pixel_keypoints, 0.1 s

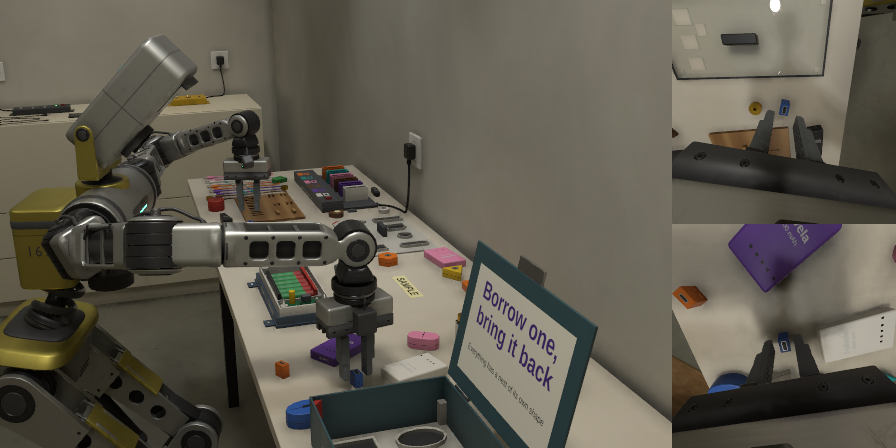R 31 228 1264, 3 95 30, 90 -15 40, 28. L -218 -46 2029, 3 95 30, -100 0 8, 28. Base. Camera 1430, -3 -95 -30

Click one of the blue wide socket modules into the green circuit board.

R517609500505719500532708500 L410403500404473500422473500 B500500500
